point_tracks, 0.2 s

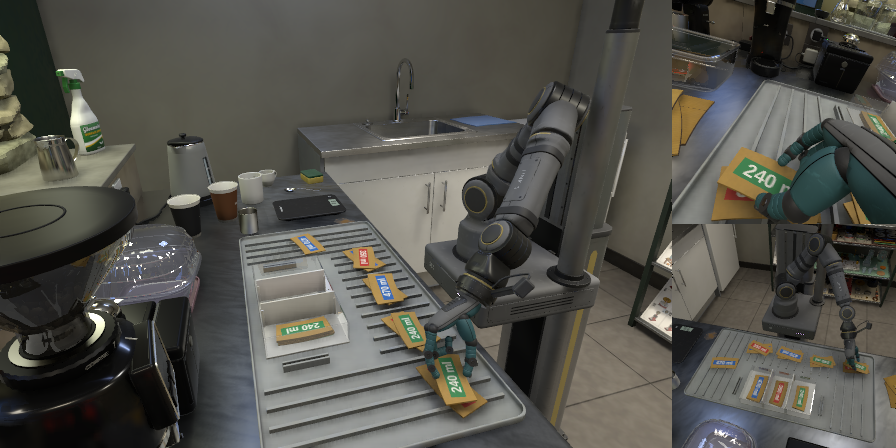R 175 224 638, 5 99 -11, -100 5 -1, 22, tips 13 15 104, 13 62 105, 5 37 56. Base. Camera 509, -3 -92 -40
0: (443.3, 290.3, 0.651)
1: (463.2, 368.8, 0.638)
2: (435.9, 370.3, 0.638)
3: (0.013, 0.015, 0.104)
4: (0.013, 0.062, 0.105)
5: (0.005, 0.037, 0.056)
base: (0.000, 0.000, 0.000)

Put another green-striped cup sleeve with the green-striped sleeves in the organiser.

0: (435.1, 283.2, 0.647)
1: (448.9, 360.8, 0.642)
2: (432.2, 362.4, 0.639)
3: (0.013, 0.019, 0.104)
4: (0.013, 0.059, 0.104)
